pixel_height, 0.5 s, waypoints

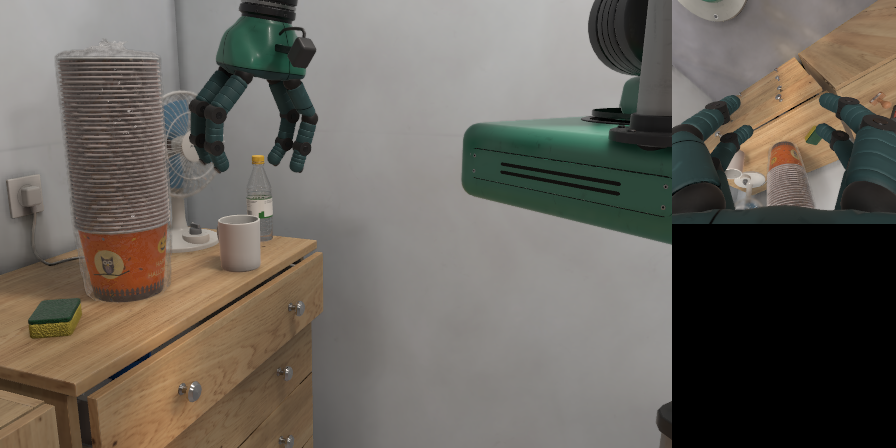R -97 94 706, -16 99 4, -79 -11 -60, 80, tips 18 -52 146, 18 44 147, -18 44 147, -18 -44 147. Camera 496, 0 24 97, 100 0 0

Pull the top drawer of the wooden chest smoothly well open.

R263201326509488519468t500521500i500486500m500486500r500514500
